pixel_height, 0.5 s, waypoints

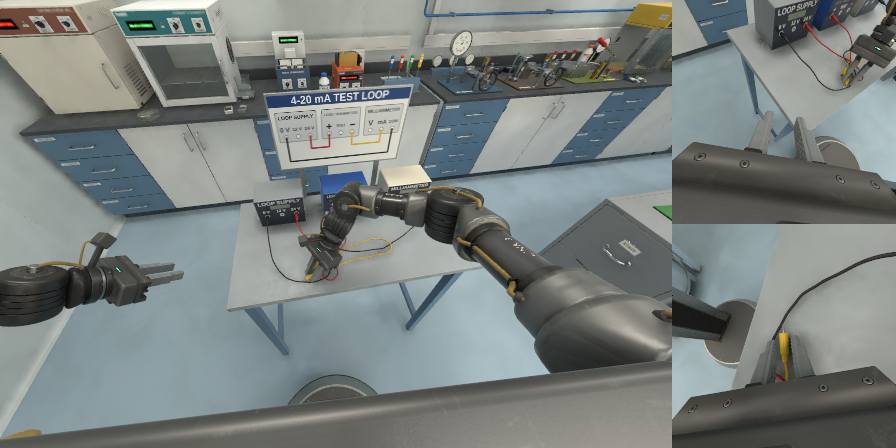R -78 643 341, -43 84 -33, -60 0 80, 21. L -396 487 266, 40 71 58, 82 0 -57, 30. Head -5 49. Camera 658, 0 76 65, 100 0 0

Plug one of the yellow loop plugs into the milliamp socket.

R314271018500500500479 L171270171500500500500 E500500
